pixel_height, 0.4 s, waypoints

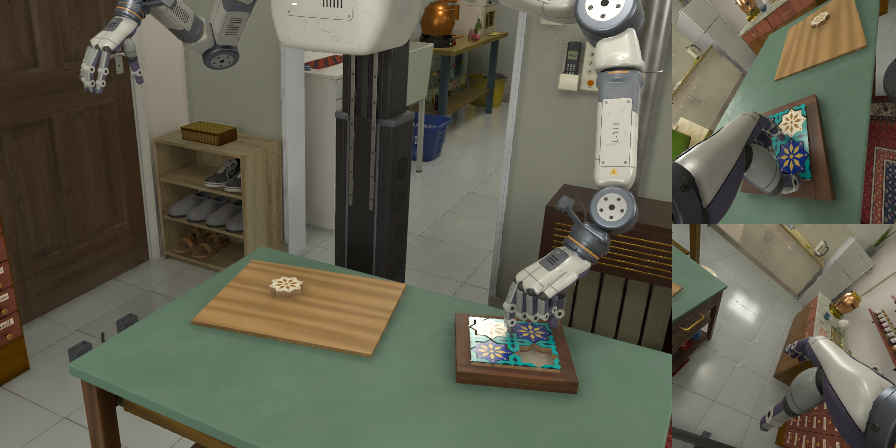R -468 303 1499, 0 100 0, -54 0 -84, 96, tips 15 -12 123, 21 106 124, 4 106 125, -13 107 122, -28 104 102. L 329 586 984, 0 100 0, 97 0 25, 38, tips 15 -10 124, 15 -83 125, 7 -43 70, -10 -40 61, -22 -40 55. Base. Camera 631, 0 39 92, 100 -1 0

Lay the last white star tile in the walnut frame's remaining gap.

R118082329 L532321048500500500504t500506500i500494500m500499504r500500504l501501505
